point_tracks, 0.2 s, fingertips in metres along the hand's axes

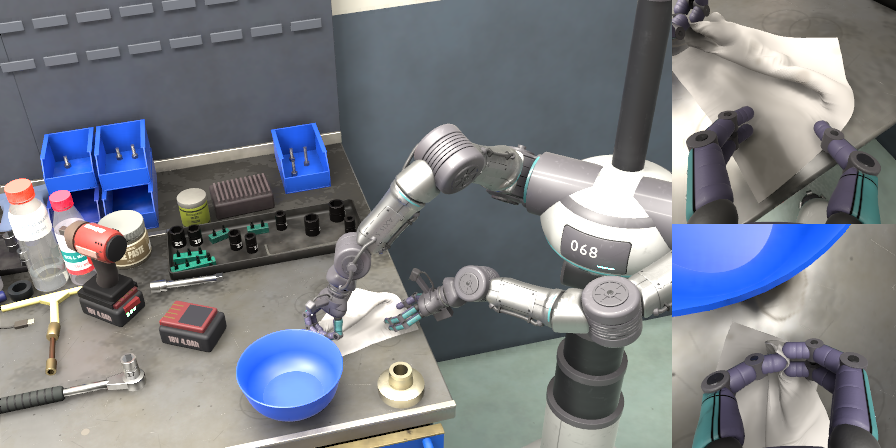R -31 194 1377, -34 83 44, -75 -53 41, 0, tips 0 -4 82, 8 5 84, -8 4 84. L 108 162 1427, -75 36 55, 36 -47 80, 45, tips 0 28 96, 8 -27 97, -8 -28 97. Camera 985, -7 -81 -58
0: (341.1, 280.1, 1.324)
1: (321.3, 338.7, 1.373)
2: (312.8, 331.9, 1.381)
3 thumb: (0.000, -0.004, 0.082)
4 index: (0.008, 0.005, 0.084)
5 middle: (-0.008, 0.004, 0.084)
10: (451.1, 292.5, 1.361)
11: (400.8, 303.4, 1.453)
12: (389.8, 323.8, 1.401)
13 thumb: (0.000, 0.028, 0.096)
14 index: (0.008, -0.027, 0.097)
15 middle: (-0.008, -0.028, 0.097)

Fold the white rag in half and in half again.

0: (343.8, 287.6, 1.324)
1: (322.5, 345.7, 1.373)
2: (314.0, 338.8, 1.380)
3 thumb: (0.000, 0.000, 0.080)
4 index: (0.008, 0.001, 0.082)
5 middle: (-0.008, 0.000, 0.082)
10: (450.7, 293.7, 1.364)
11: (401.1, 304.7, 1.458)
12: (389.4, 326.3, 1.402)
13 thumb: (0.000, 0.033, 0.097)
